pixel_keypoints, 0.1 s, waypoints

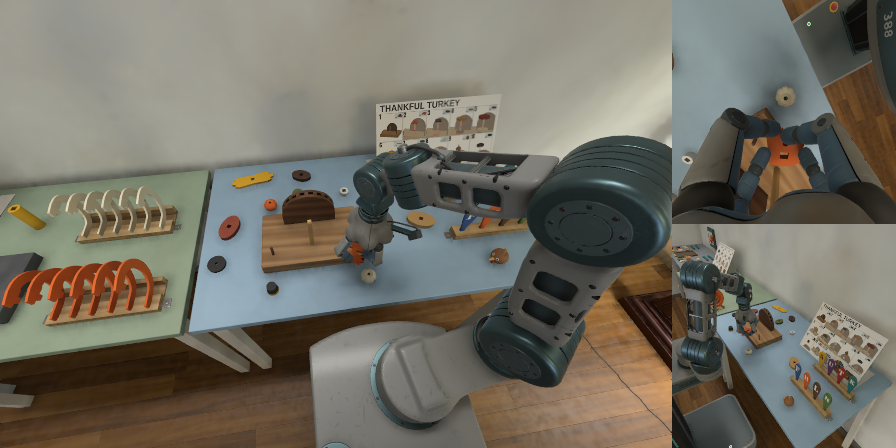R 73 69 696, -1 57 82, -92 31 -23, 42, tips 0 -19 152, 7 0 148, 0 42 156, -40 0 155. Base. Head -7 54. Camera 742, 0 -59 -81

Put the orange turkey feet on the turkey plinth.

R527494492531531489514538496t500501500i500500500m500481493r516500495 B500500500 E501499
